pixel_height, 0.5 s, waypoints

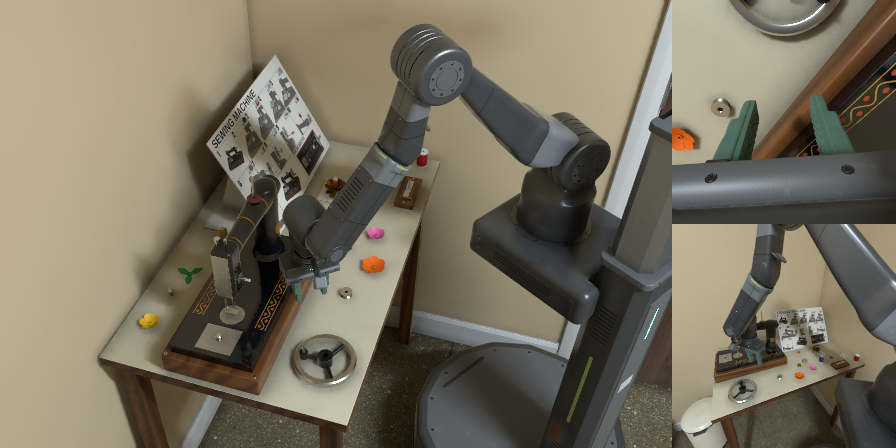R -53 1116 1038, 0 99 13, -94 4 -35, 44. Base. Camera 1231, 0 67 74, 100 0 0

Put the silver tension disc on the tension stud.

R346271071485515501500 B500500500
